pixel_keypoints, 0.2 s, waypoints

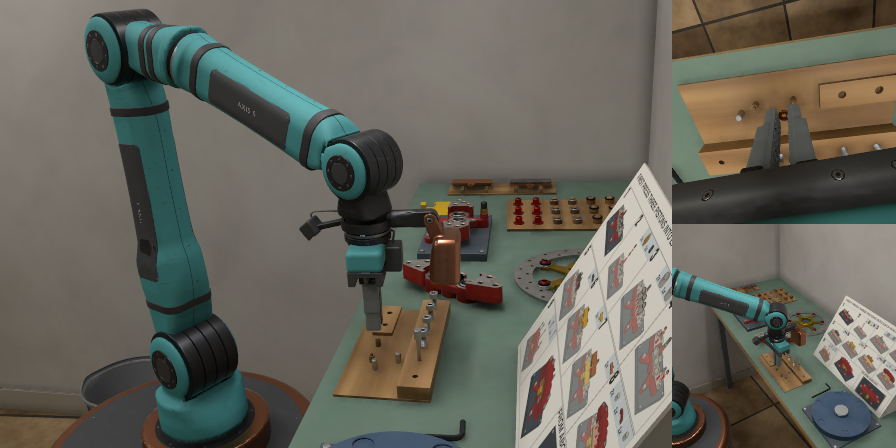R 54 134 994, 9 94 32, 17 -33 93, 10. Camera 505, -9 -94 -32

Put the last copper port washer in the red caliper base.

R547492557552609561553601551
